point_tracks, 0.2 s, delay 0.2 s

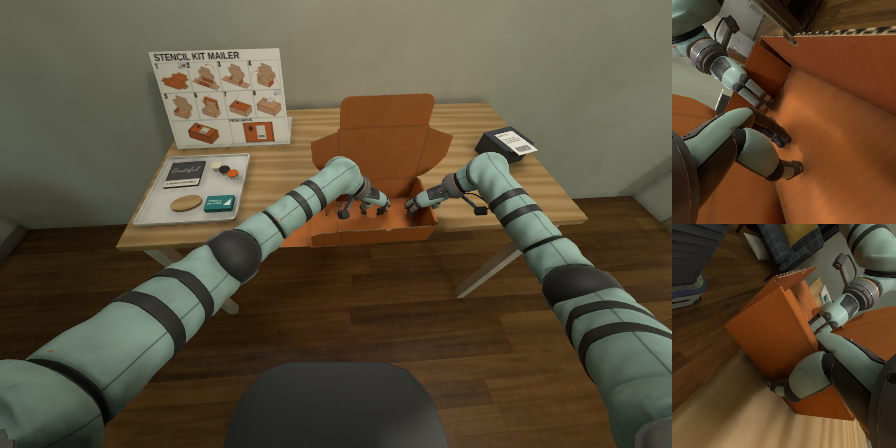R 241 -35 689, -1 38 92, -100 6 -4, 13, tips 13 27 103, 17 52 103, 3 53 102. L 107 -35 692, -2 40 92, -100 6 -4, 28, tips 11 -18 104, 17 -57 104, 4 -61 105. Base. Head 0 46. Camera 1337, 0 -58 -81
0: (433.4, 190.1, 0.578)
1: (422.5, 210.7, 0.690)
2: (411.6, 211.4, 0.689)
3: (0.013, 0.027, 0.103)
4: (0.017, 0.052, 0.103)
5: (0.003, 0.053, 0.102)
10: (378.9, 189.6, 0.582)
11: (363.1, 211.7, 0.691)
12: (379.4, 210.8, 0.693)
13: (0.011, -0.018, 0.104)
14: (0.017, -0.057, 0.104)
15: (0.004, -0.061, 0.105)
base: (0.000, 0.000, 0.000)
head: (-0.001, 0.803)

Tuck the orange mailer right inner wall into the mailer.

0: (432.9, 189.7, 0.580)
1: (419.8, 210.6, 0.691)
2: (413.1, 211.0, 0.691)
3: (0.015, 0.052, 0.093)
4: (0.017, 0.044, 0.100)
5: (0.003, 0.050, 0.102)
10: (377.0, 193.5, 0.595)
11: (360.4, 214.7, 0.703)
12: (377.9, 213.8, 0.706)
13: (0.014, -0.018, 0.105)
14: (0.020, -0.066, 0.107)
